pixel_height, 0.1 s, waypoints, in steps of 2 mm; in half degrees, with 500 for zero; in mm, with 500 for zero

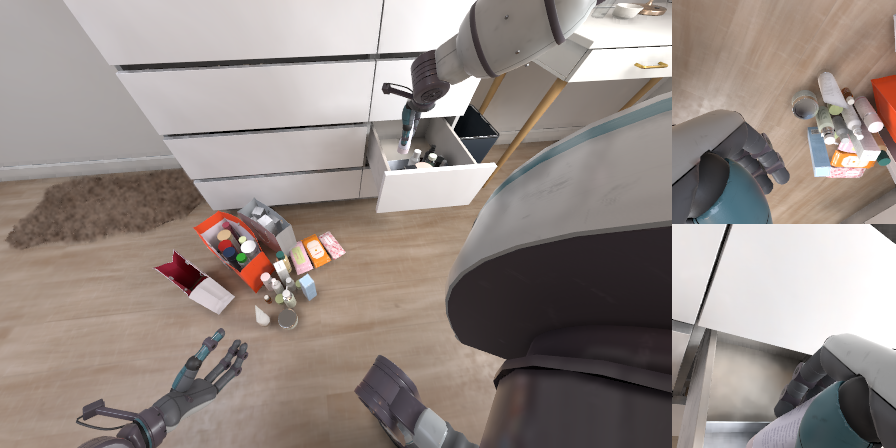R 244 458 700, 0 100 -2, 36 1 93, 38, tips 22 28 153, 30 86 154, 6 88 155. L -267 622 78, 42 6 91, -20 -97 16, 66, tips 21 -15 153, 30 -101 155, 5 -102 155. Camera 1024, 0 82 58, 100 0 0

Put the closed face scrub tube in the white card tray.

R401142261501500500486t502523494i499485496m501490497 L227342201501501500501t500500500i500499499m500500500
